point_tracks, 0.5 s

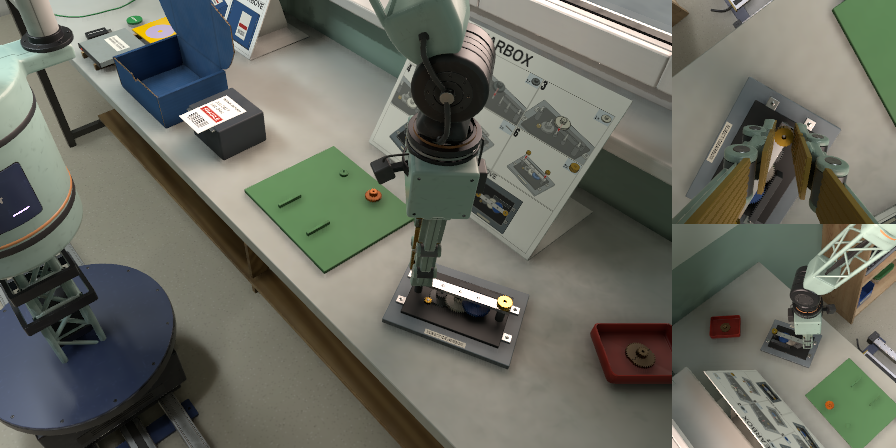R 133 65 877, 0 69 72, 5 -72 69, 20. Camera 757, 0 -69 -72
0: (430.1, 210.1, 0.790)
1: (421.7, 275.4, 0.863)
2: (420.3, 255.3, 0.891)

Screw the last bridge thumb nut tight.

0: (430.0, 210.0, 0.790)
1: (422.0, 279.3, 0.858)
2: (420.1, 251.6, 0.896)
